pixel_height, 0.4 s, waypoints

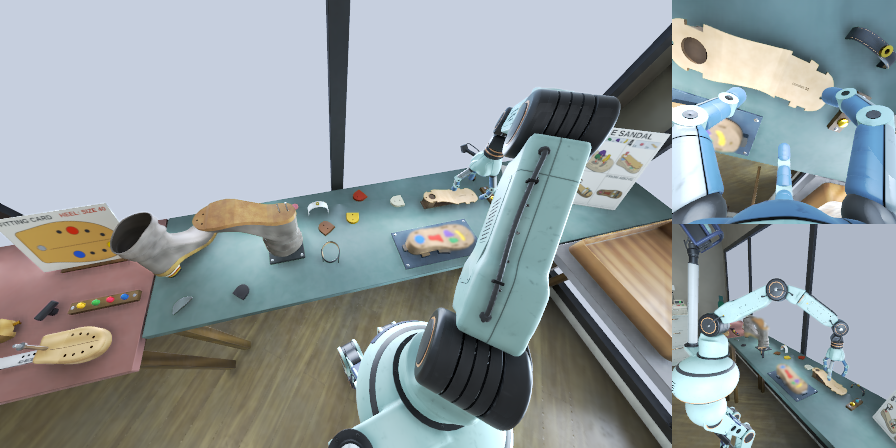R 497 619 572, 1 100 -1, 100 -1 9, 94, tips 0 -55 147, 48 28 147, -48 28 147. Base. Camera 717, 0 84 55, 100 0 0

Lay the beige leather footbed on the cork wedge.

R469186074503576496501t500501499i500500500m500500500 B500500500
